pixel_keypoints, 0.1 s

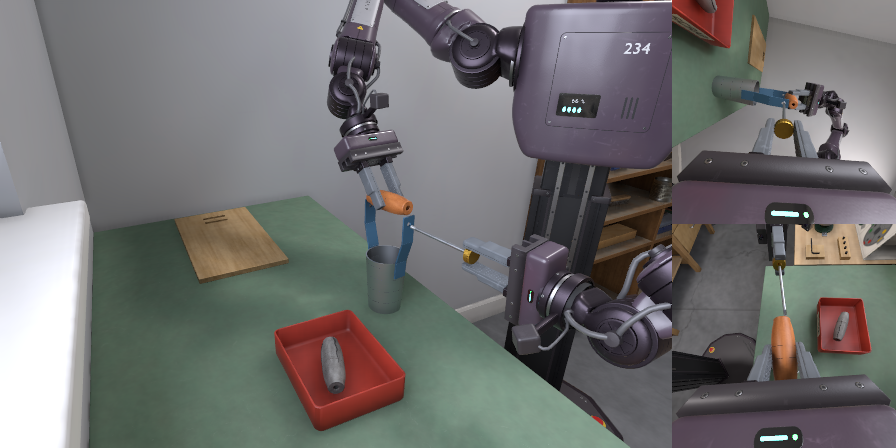R 91 -43 763, 35 92 -18, -84 22 -50, 33. L 195 45 621, -56 -32 76, -9 -89 -44, 26. Base. Camera 1268, -1 -91 -41

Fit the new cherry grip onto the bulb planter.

R526373503554462493546466514 L714602500636537509635554491 B500500500
